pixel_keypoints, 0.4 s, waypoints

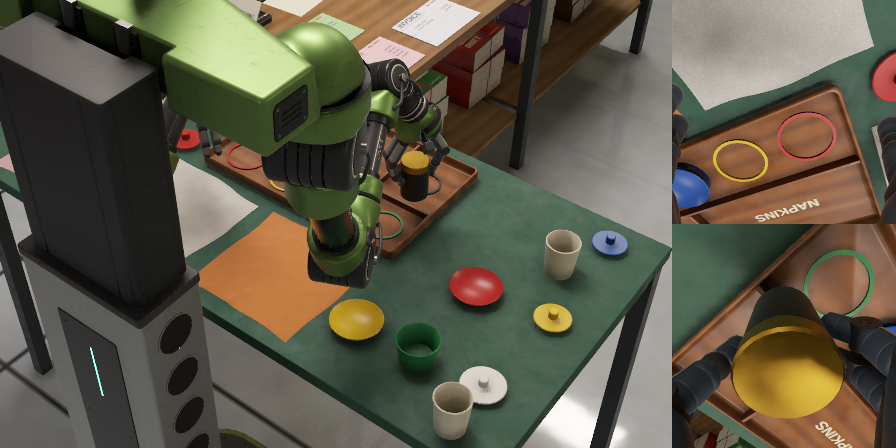R 153 -101 1983, 0 74 67, -96 20 -21, 46, tips 0 -32 145, 12 32 146, -12 31 146. L -270 -192 2058, 1 74 67, -37 -62 69, 126, tips 0 75 145, 12 -74 147, -12 -74 147. Base. Camera 2168, -1 -74 -67

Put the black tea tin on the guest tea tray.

R592309536601379534576386536t500515496i500484497m500487497 L359282500 B500500500
